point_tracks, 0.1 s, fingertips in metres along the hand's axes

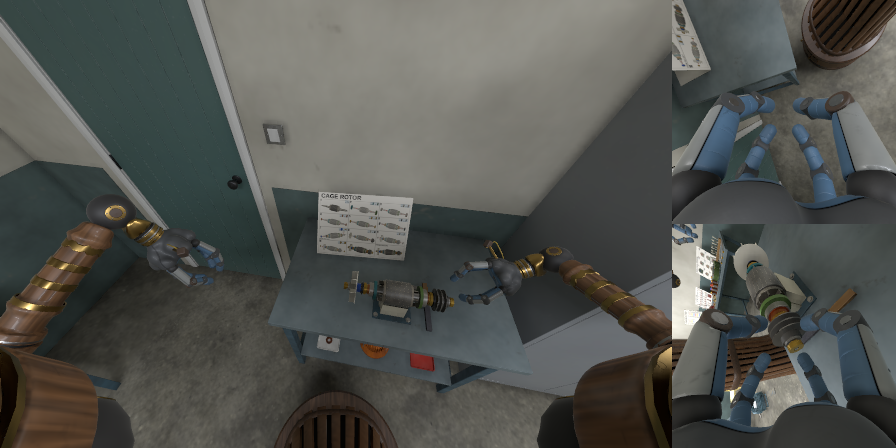R 437 223 789, -84 40 35, 52 79 33, 70, tips 0 -45 179, 45 0 179, 0 45 179, -45 0 179. L -396 149 701, 43 63 65, 25 61 -75, 42, tips 0 31 179, 31 0 179, 0 -31 179, -31 0 179. Base. Head 0 46. Camera 896, 0 -69 -72
0: (496.4, 275.3, 0.747)
1: (454.7, 277.3, 0.775)
2: (463.2, 295.0, 0.804)
3 thumb: (0.000, -0.045, 0.179)
4 index: (0.045, 0.000, 0.179)
5 middle: (0.000, 0.045, 0.179)
6 ring: (-0.045, 0.000, 0.179)
10: (174.4, 249.5, 0.623)
11: (206.8, 278.6, 0.678)
12: (210.3, 263.2, 0.725)
13 thumb: (0.000, 0.031, 0.179)
14 index: (0.031, 0.000, 0.179)
15 middle: (0.000, -0.031, 0.179)
16 ring: (-0.031, 0.000, 0.179)
base: (0.000, 0.000, 0.000)
head: (-0.002, 0.804)

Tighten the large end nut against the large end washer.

0: (499.5, 270.8, 0.725)
1: (456.8, 276.8, 0.756)
2: (467.1, 291.8, 0.791)
3 thumb: (0.000, -0.044, 0.179)
4 index: (0.044, 0.000, 0.179)
5 middle: (0.000, 0.044, 0.179)
6 ring: (-0.044, 0.000, 0.178)
10: (174.3, 249.6, 0.623)
11: (206.8, 278.6, 0.677)
12: (210.3, 263.2, 0.724)
13 thumb: (0.000, 0.031, 0.178)
15 middle: (-0.001, -0.032, 0.179)
16 ring: (-0.031, 0.000, 0.178)
head: (-0.004, 0.807)
